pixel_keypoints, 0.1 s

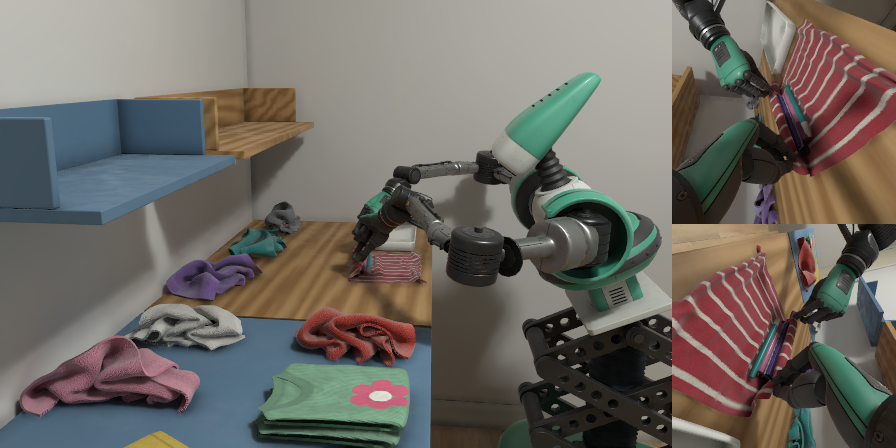R 79 40 1776, -58 75 31, -22 23 -95, 0, tips 17 39 125, 24 51 126, 7 49 127, -10 43 56, -22 41 51. L 58 84 1594, -60 79 16, 4 23 -97, 0, tips 15 -42 125, 25 -50 125, 5 -47 125, -10 -43 56, -22 -42 50. Base. Camera 511, 0 -97 -23

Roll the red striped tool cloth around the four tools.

R557476501531521500529524500t500515495i498494498m499491496r500500500l500500500 L556497500525554500525550500t501487495i497507497m500506497r500500500l500500500 B500500500
